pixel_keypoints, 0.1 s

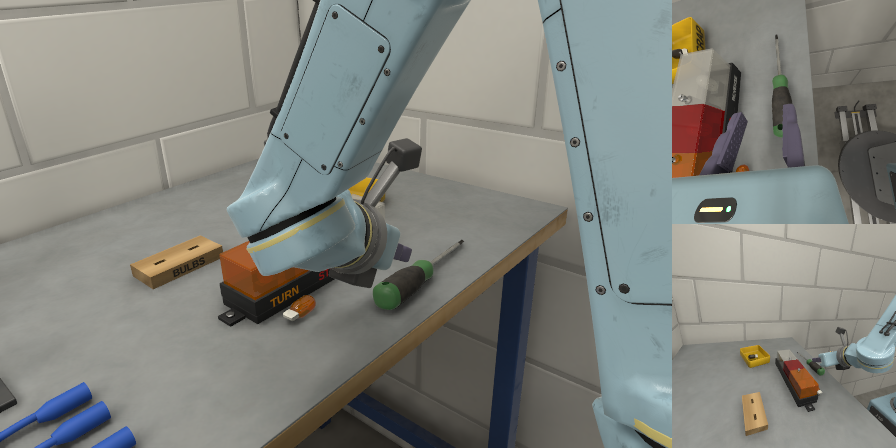R 67 30 586, 53 18 83, 80 23 -56, 44. Camera 352, -5 -91 -42

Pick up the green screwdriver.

R518537500546548501598571501
